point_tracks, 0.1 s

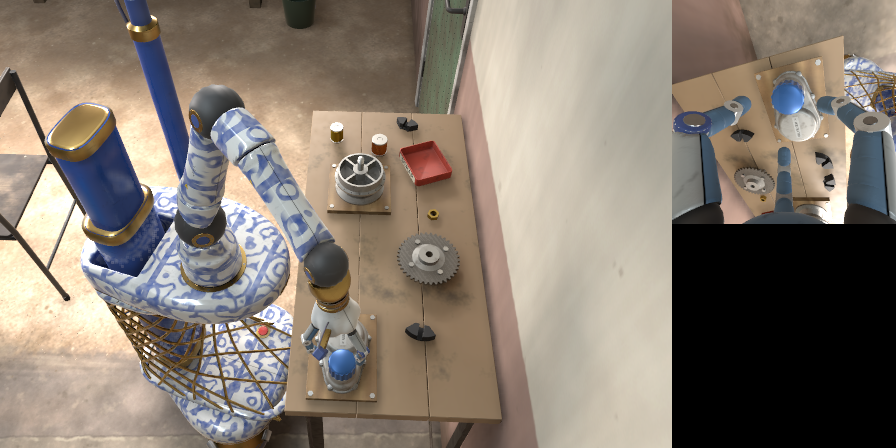R 11 236 1127, 11 67 73, -68 -49 55, 83, tips 0 -50 147, 43 25 147, -43 25 147. Base. Camera 1202, 0 -60 -80
0: (333.8, 308.3, 1.039)
1: (358.9, 358.7, 1.098)
2: (322.9, 327.2, 1.155)
3: (0.000, -0.050, 0.147)
4: (0.043, 0.025, 0.147)
5: (-0.043, 0.025, 0.147)
base: (0.000, 0.000, 0.000)

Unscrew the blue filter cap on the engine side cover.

0: (337.0, 316.4, 1.052)
1: (357.3, 362.8, 1.120)
2: (324.6, 332.6, 1.167)
3: (0.000, -0.045, 0.147)
4: (0.039, 0.022, 0.147)
5: (-0.039, 0.022, 0.147)
